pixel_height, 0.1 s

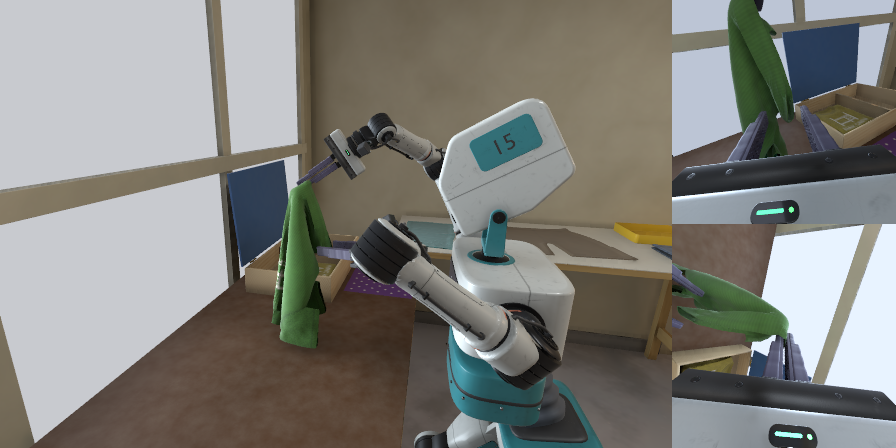R -91 164 998, -81 58 6, -58 -82 4, 4. L -16 340 966, -77 14 62, 63 0 78, 57. Base. Camera 631, 0 27 96, 100 0 0

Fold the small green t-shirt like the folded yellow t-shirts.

R302183467500500500499 L325246290500494500499 B500500500
